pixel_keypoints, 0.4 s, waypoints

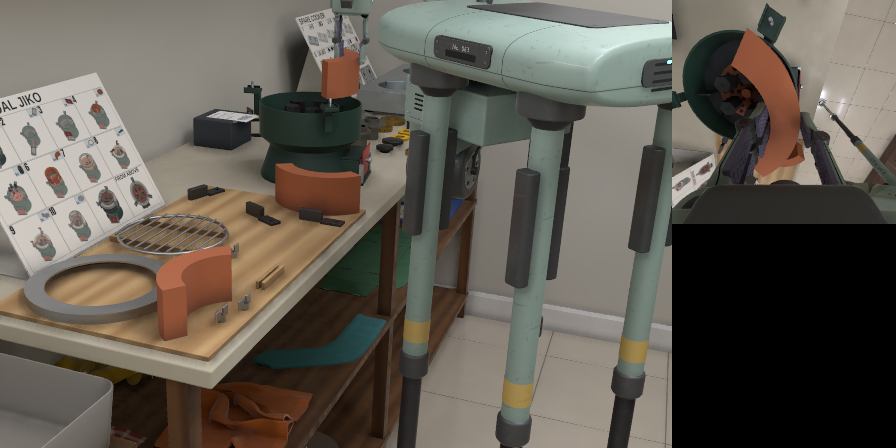R 33 -377 1943, -3 93 36, 98 10 -18, 38. Base. Camera 606, 3 -94 -35

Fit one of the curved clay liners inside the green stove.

R518194508505274507526276508 B500500500
